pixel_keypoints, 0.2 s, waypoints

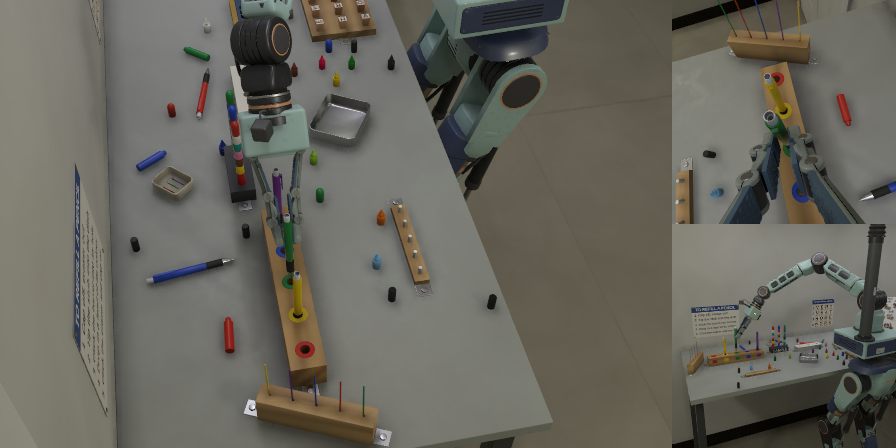R -74 10 1289, 11 96 26, -98 15 -13, 12. Base. Camera 1921, 0 -65 -76

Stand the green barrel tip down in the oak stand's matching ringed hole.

R442401507458515507444518508 B500500500
